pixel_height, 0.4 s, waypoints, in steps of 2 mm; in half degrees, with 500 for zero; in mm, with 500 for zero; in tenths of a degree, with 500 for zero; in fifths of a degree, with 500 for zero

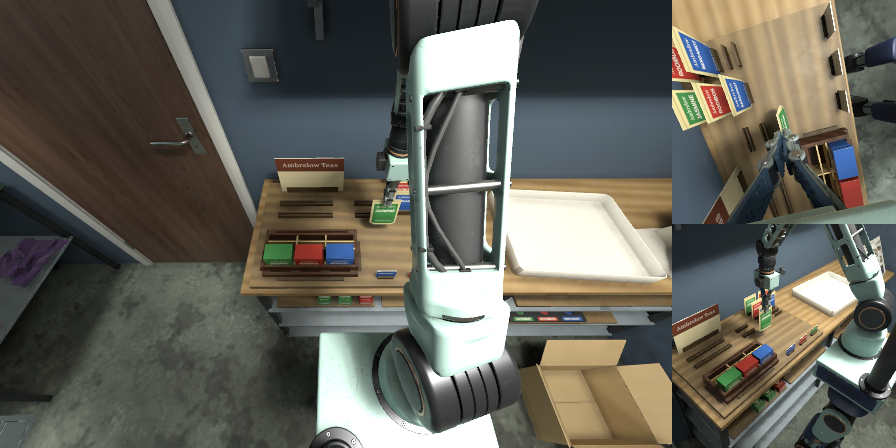R 153 584 498, 0 100 0, 0 0 -100, 0. Base. Head 0 55. Camera 1581, 0 82 57, 100 0 0

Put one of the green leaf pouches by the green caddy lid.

R338207500500500501499 B500500500
